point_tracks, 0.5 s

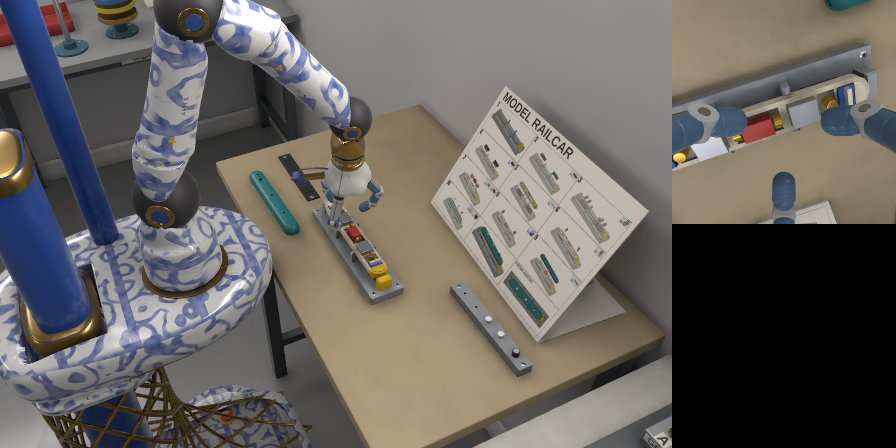R 17 -26 1287, -3 60 80, 34 -75 57, 57, tips 0 -36 138, 32 18 138, -31 18 138. Base. Camera 950, -3 -74 -67
0: (346.0, 169.8, 1.191)
1: (337.0, 224.2, 1.266)
2: (349.9, 195.8, 1.309)
3: (0.000, -0.036, 0.138)
4: (0.032, 0.018, 0.138)
5: (-0.031, 0.018, 0.138)
base: (0.000, 0.000, 0.000)

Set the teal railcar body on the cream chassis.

0: (317.5, 150.2, 1.223)
1: (324.6, 206.5, 1.292)
2: (312.4, 180.2, 1.338)
3: (0.000, -0.037, 0.138)
4: (0.032, 0.019, 0.137)
